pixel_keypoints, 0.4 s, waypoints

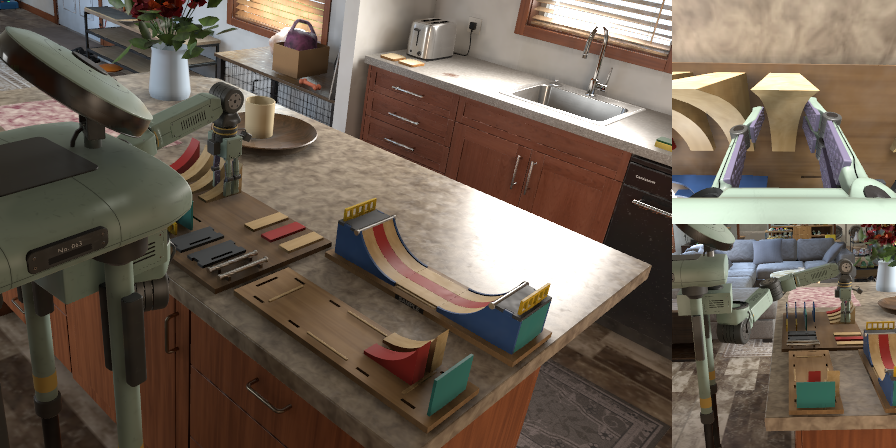R -307 -109 1869, -10 88 46, 72 39 -58, 50. Base. Camera 837, 10 -88 -46

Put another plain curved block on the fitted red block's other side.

R389378500385437493391442507 B500500500
